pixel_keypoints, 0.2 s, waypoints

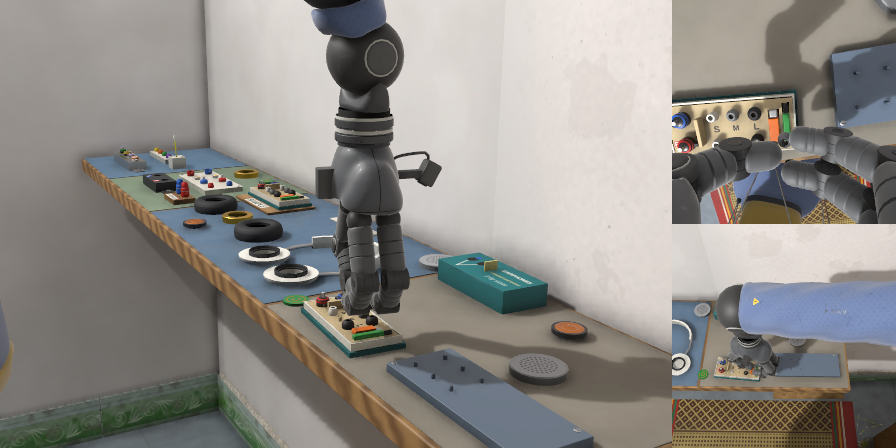R 28 87 866, 0 96 26, 26 26 -93, 2, tips 0 -13 159, 15 13 160, -15 9 159. Camera 361, 0 -97 -26

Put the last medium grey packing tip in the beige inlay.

R508454531503607526512613533t500502499i500497499m500500500
